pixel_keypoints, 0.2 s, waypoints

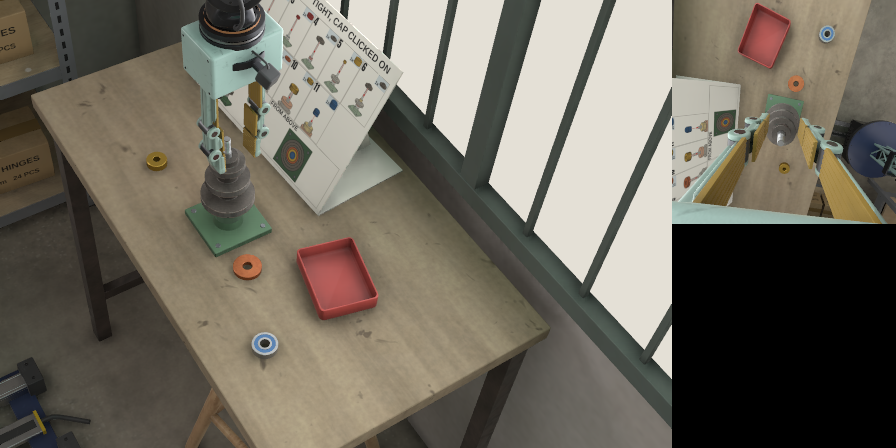R -157 -117 1576, -7 62 78, -80 44 -42, 51. Camera 1379, 7 -62 -78

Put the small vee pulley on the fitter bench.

R391295511411365511373392511
